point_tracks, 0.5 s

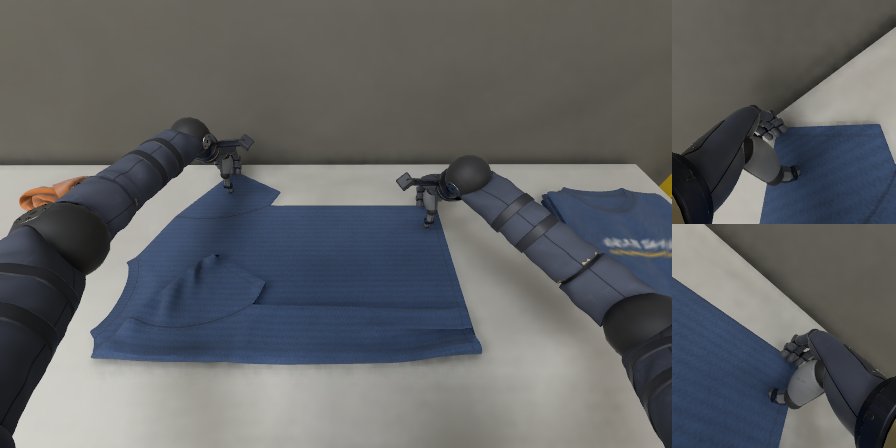R 211 -28 757, 1 67 74, 0 -74 67, 52, tips 15 13 124, 21 80 125, 4 80 125, -12 80 122, -28 83 109. L -271 -119 838, 0 67 74, 0 74 -67, 58, tips 15 -10 124, 21 -83 125, 4 -83 125, -12 -83 122, -27 -85 110. Base. Head 0 48. Camera 1365, 0 -67 -74
0: (434.9, 171.7, 0.668)
1: (426.3, 222.5, 0.733)
2: (420.6, 200.9, 0.781)
3: (0.015, 0.013, 0.124)
4: (0.021, 0.080, 0.125)
5: (0.004, 0.080, 0.125)
6: (-0.012, 0.080, 0.122)
7: (-0.028, 0.083, 0.109)
10: (220.2, 138.7, 0.749)
11: (229.1, 187.9, 0.812)
12: (235.3, 168.9, 0.864)
13: (0.015, -0.010, 0.124)
14: (0.021, -0.083, 0.125)
15: (0.004, -0.083, 0.125)
16: (-0.012, -0.083, 0.122)
17: (-0.027, -0.085, 0.110)
base: (0.000, 0.000, 0.000)
head: (0.000, 0.839)

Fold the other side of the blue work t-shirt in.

0: (434.5, 172.5, 0.670)
1: (426.0, 223.2, 0.735)
2: (420.3, 201.5, 0.783)
10: (220.7, 139.8, 0.751)
11: (229.5, 188.7, 0.814)
12: (235.7, 169.7, 0.866)
14: (0.021, -0.082, 0.125)
